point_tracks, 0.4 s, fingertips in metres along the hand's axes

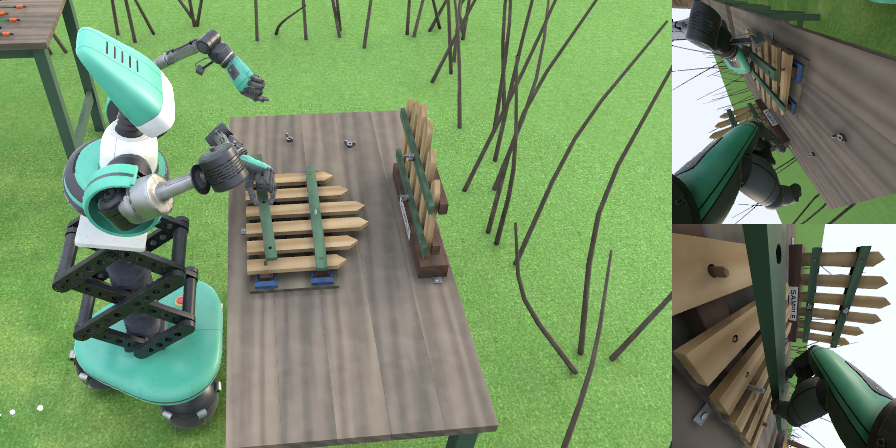R -205 -65 1908, 12 98 -13, 99 -10 13, 14, tips 15 27 125, 16 66 126, 7 45 63, -10 42 56, -22 42 51. L -230 -422 2133, 75 19 64, -21 -84 49, 33, tips 15 -14 124, 15 -79 125, 7 -43 74, -10 -40 66, -21 -39 59. Base. Camera 1405, 2 -71 -70
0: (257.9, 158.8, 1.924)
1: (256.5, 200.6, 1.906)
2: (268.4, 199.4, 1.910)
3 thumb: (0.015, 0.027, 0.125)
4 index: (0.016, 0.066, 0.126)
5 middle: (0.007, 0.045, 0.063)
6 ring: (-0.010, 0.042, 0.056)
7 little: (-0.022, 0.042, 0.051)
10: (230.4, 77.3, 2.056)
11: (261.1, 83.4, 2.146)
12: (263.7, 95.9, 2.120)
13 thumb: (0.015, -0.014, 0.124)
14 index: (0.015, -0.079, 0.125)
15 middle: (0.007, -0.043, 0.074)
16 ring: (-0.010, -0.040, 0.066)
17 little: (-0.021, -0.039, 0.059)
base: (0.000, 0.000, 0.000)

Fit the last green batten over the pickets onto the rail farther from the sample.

0: (258.9, 164.3, 1.924)
1: (257.7, 205.9, 1.906)
2: (264.8, 205.5, 1.908)
3 thumb: (0.016, 0.043, 0.120)
4 index: (0.018, 0.050, 0.121)
6 ring: (-0.011, 0.042, 0.056)
7 little: (-0.021, 0.042, 0.051)
10: (230.5, 77.3, 2.056)
11: (261.2, 83.5, 2.146)
12: (263.8, 95.9, 2.120)
13 thumb: (0.015, -0.013, 0.124)
15 middle: (0.007, -0.043, 0.073)
16 ring: (-0.010, -0.041, 0.066)
17 little: (-0.021, -0.040, 0.060)
